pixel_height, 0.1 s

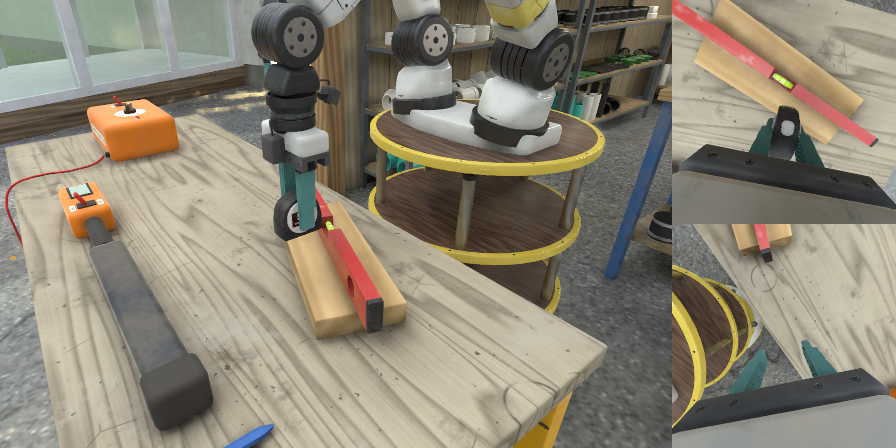R -123 242 1058, 0 100 0, -96 0 -27, 60. L -63 319 601, 0 100 0, 59 0 -81, 32. Camera 453, -1 49 87, 100 2 0

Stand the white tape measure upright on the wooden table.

L323225136500500500490
